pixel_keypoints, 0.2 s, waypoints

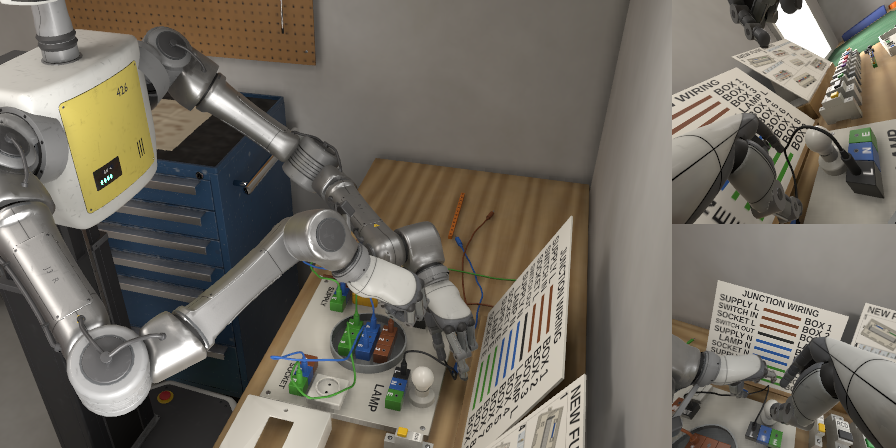R 112 145 1131, 17 58 79, 92 20 -34, 14, tips 15 29 135, 17 72 136, 7 47 80, -11 43 71. L 212 257 1241, 16 95 26, -35 -19 92, 47, tips 12 -7 134, 16 -94 135, 7 -47 80, -11 -44 71. Base. Camera 966, -3 -83 -56

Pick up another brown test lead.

Rt500500500i500500500m500500500r500500500 L605613497602691499622713495t500500500i500500500m500500499r500500500
